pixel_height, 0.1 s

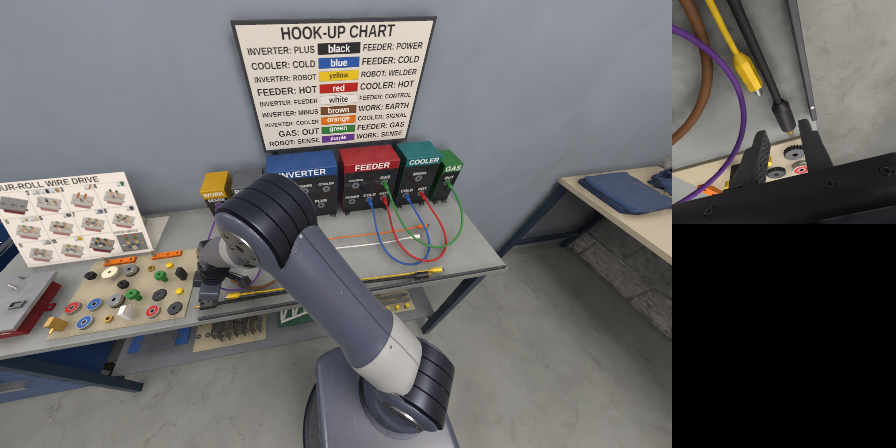R -379 650 292, -41 91 -8, 18 -1 -98, 34. Base. Head -8 48. Camera 718, 0 74 67, 100 0 0

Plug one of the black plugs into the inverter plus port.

R208298053 B500500500
